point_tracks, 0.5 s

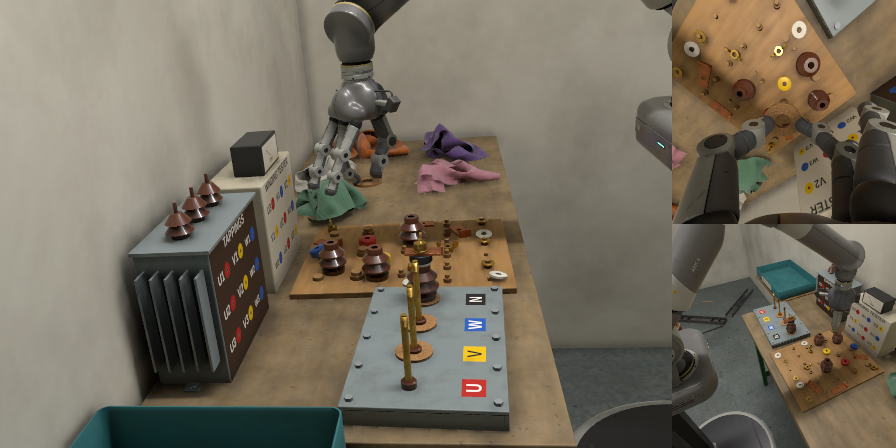R 57 -102 1323, 10 93 35, -81 28 -52, 27, tips 0 -25 176, 30 103 173, 0 26 177, -30 100 174. Camera 573, -10 -93 -35
0: (359.3, 107.8, 1.281)
1: (374.1, 166.7, 1.335)
2: (354.8, 172.7, 1.311)
3: (0.000, -0.025, 0.176)
4: (0.030, 0.103, 0.173)
5: (0.000, 0.026, 0.177)
6: (-0.030, 0.100, 0.174)

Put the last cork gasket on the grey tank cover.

0: (364.4, 116.8, 1.163)
1: (378.6, 182.3, 1.212)
2: (362.1, 186.3, 1.200)
3: (0.000, -0.017, 0.173)
4: (0.030, 0.095, 0.176)
5: (0.000, 0.016, 0.174)
6: (-0.030, 0.094, 0.176)
